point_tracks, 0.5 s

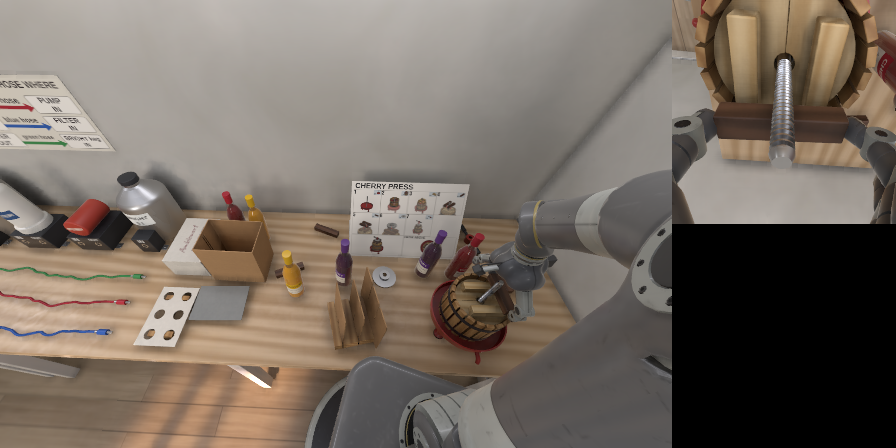R 443 176 650, 21 63 74, 0 -76 65, 103, tips 0 -67 176, 30 98 175, 0 60 178, -30 98 175. Base. Camera 840, 0 -65 -76
0: (517.2, 266.7, 0.561)
1: (512.7, 312.5, 0.610)
2: (492.1, 268.8, 0.690)
3: (0.000, -0.067, 0.176)
4: (0.030, 0.098, 0.175)
5: (0.000, 0.060, 0.178)
6: (-0.030, 0.098, 0.175)
base: (0.000, 0.000, 0.000)

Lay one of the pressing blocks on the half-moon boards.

0: (513.8, 267.9, 0.567)
1: (507.4, 310.2, 0.621)
2: (489.9, 272.2, 0.691)
3: (0.000, -0.042, 0.175)
4: (0.030, 0.098, 0.176)
5: (0.000, 0.023, 0.173)
6: (-0.030, 0.098, 0.176)
